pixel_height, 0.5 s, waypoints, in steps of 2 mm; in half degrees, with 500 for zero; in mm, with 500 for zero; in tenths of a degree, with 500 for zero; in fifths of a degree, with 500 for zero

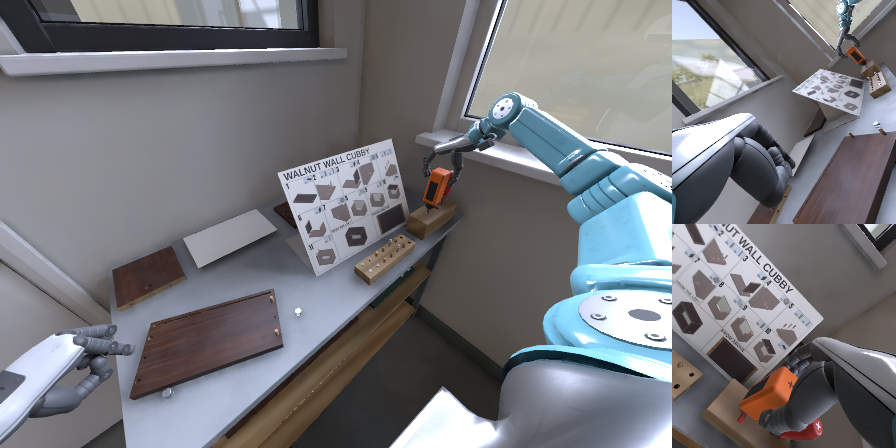R 308 315 607, 0 100 1, -64 -1 77, 62, tips 15 9 124, 21 85 125, 4 86 125. L -319 362 140, 10 82 56, -14 57 -81, 0, tips 21 -44 80, 17 -48 125, 6 -43 74. Base. Head -35 39. Camera 1300, 0 63 77, 100 0 0

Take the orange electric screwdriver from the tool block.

R434189471500500500501t500500500i500500500m500500500 L123351469t501499501i500500500m500500500
